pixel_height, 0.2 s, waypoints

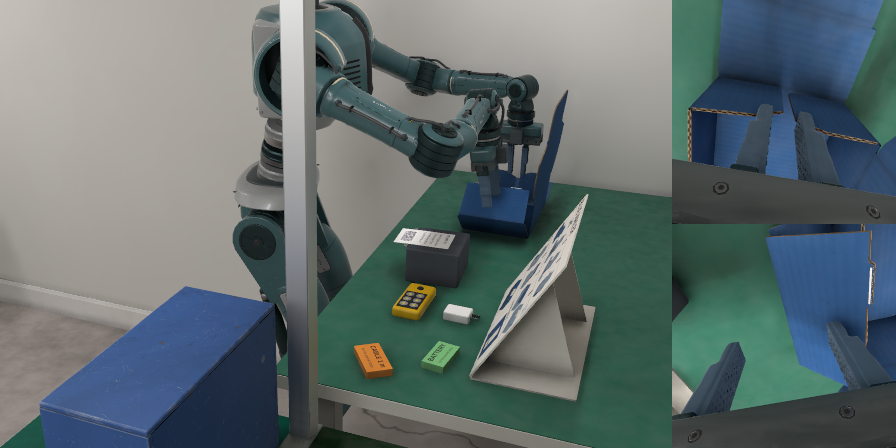R 345 633 1673, 16 99 -7, 39 0 92, 72. L 464 666 1954, 2 100 -1, 92 -2 -39, 21. Base. Camera 753, 0 39 92, 100 0 0

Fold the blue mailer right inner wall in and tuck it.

R493190121500500500518 L515172076500500501501
